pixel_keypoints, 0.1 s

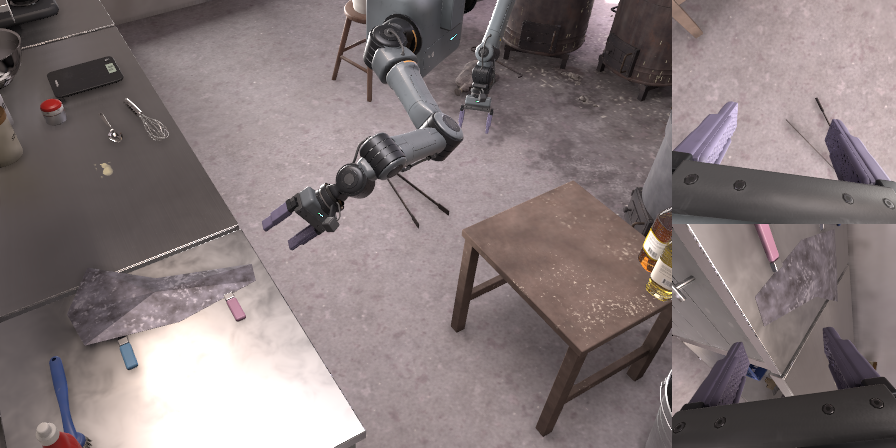R -122 21 1383, -79 54 30, -58 -48 -65, 80. L 539 -375 2435, -9 93 35, -96 -18 23, 94. Base. Camera 1990, -3 -70 -71

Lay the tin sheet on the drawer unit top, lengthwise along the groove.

R487466499459525498431494498 L641310500 B500500500
